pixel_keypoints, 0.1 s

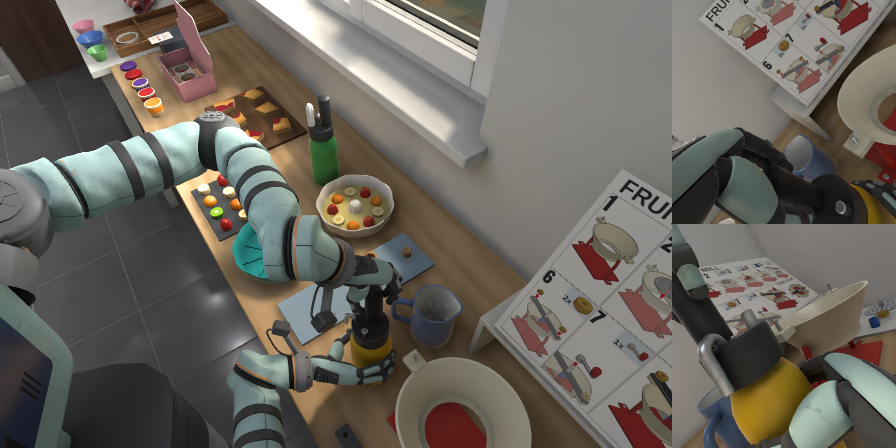R 62 205 740, 67 -42 62, 74 48 -48, 60, tips 13 4 104, 17 76 105, 4 77 105. L 57 119 651, 7 66 75, -91 35 -22, 36, tips 13 -15 105, 17 -64 106, 3 -63 105. Base. Camera 1594, -7 -65 -76

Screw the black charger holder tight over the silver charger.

R487744500520660495550694504t503541490i499471496m500484498 L537544499523632493552597509t500501500i500500500m500500500 B500500500
